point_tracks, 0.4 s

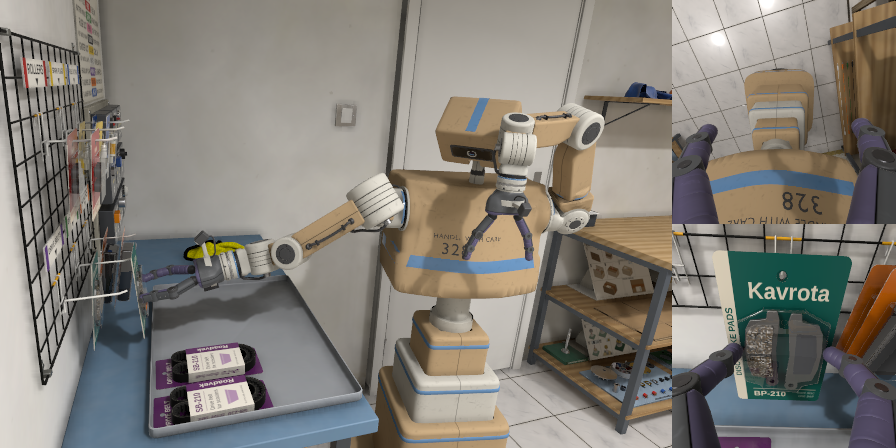R -375 125 914, -93 24 -28, -34 -28 90, 78, tips 0 -48 146, 0 47 147. L 364 68 1029, -6 96 28, -99 -2 -15, 126, tips 0 75 146, 0 -74 147. Base. Camera 566, 7 -96 -28
0: (207.3, 270.0, 0.948)
1: (145.9, 296.6, 0.870)
2: (147.1, 276.5, 0.958)
3: (0.000, -0.048, 0.146)
4: (0.000, 0.047, 0.147)
10: (506.6, 201.4, 0.995)
11: (466.7, 253.0, 1.018)
12: (527.8, 253.9, 1.040)
13: (0.000, 0.075, 0.146)
14: (0.000, -0.074, 0.147)
base: (0.000, 0.000, 0.000)

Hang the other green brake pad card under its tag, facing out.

0: (192.2, 276.8, 0.942)
1: (128.4, 299.4, 0.868)
2: (130.6, 282.1, 0.943)
3: (0.000, -0.034, 0.145)
4: (0.000, 0.026, 0.145)
10: (506.5, 201.4, 0.996)
11: (466.6, 252.9, 1.019)
12: (527.8, 253.8, 1.040)
